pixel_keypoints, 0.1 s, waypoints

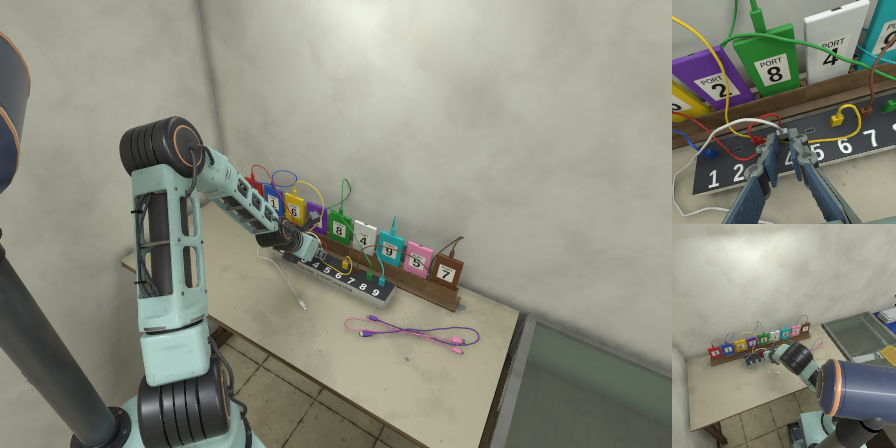R -53 86 1152, 32 24 92, 85 36 -39, 15. Base. Camera 865, 3 -78 -62

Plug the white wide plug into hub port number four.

R466529503479539500485543505 B500500500
